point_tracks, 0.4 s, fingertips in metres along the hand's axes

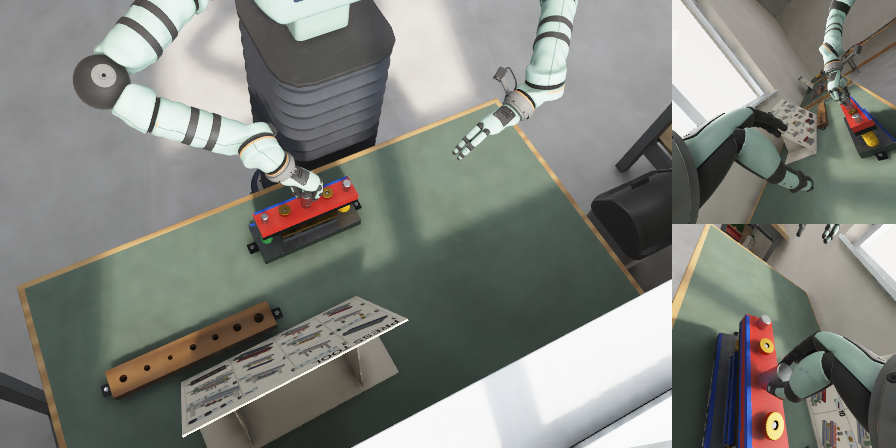R -64 -61 1237, -5 43 90, 97 24 -6, 11, tips 11 23 104, 13 54 105, 5 37 53. L 273 -161 1185, -51 58 64, 53 -38 76, 69, tips 13 2 105, 20 -80 105, 5 -81 105. Base. Camera 1229, 4 -45 -89
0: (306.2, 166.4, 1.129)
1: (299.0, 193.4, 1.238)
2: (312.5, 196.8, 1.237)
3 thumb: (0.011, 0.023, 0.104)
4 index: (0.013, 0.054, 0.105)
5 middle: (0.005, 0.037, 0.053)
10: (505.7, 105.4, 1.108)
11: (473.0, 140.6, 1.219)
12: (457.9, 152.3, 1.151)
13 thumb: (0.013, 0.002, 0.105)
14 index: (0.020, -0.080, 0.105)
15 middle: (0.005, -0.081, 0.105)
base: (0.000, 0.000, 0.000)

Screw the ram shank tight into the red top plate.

0: (305.3, 166.9, 1.129)
1: (303.4, 192.2, 1.240)
2: (307.3, 199.6, 1.233)
3 thumb: (0.014, 0.038, 0.099)
4 index: (0.015, 0.040, 0.100)
10: (505.6, 104.7, 1.108)
11: (472.9, 140.0, 1.219)
12: (457.8, 151.6, 1.151)
13 thumb: (0.012, 0.003, 0.105)
14 index: (0.020, -0.081, 0.105)
15 middle: (0.005, -0.080, 0.105)
